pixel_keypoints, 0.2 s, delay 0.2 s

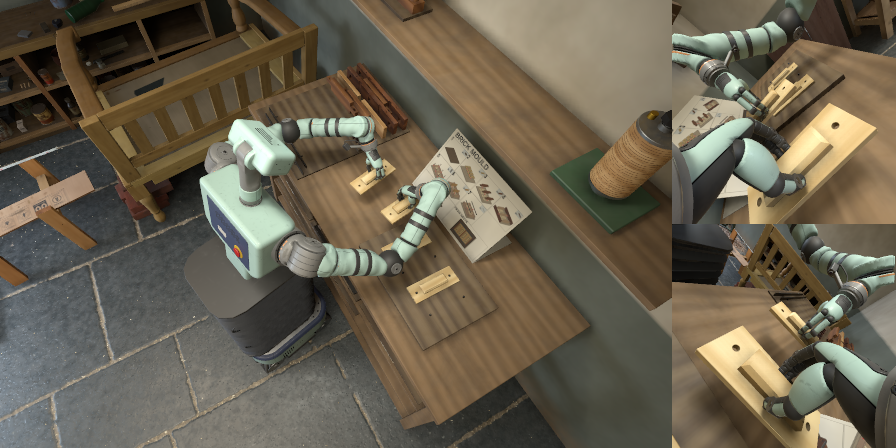R 263 -79 1497, 0 50 87, -63 -67 39, 31, tips 13 18 104, 17 62 105, 4 61 105. L 148 -197 1564, 0 50 87, -64 -67 38, 31, tips 13 -17 104, 18 -60 105, 4 -60 105. Base. Camera 1388, 0 -50 -87

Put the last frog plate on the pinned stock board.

R573439500572472502564463498t500515496i500495499m500490497 L539395500533421498540428501t502483496i500511497m499506498 B474386445
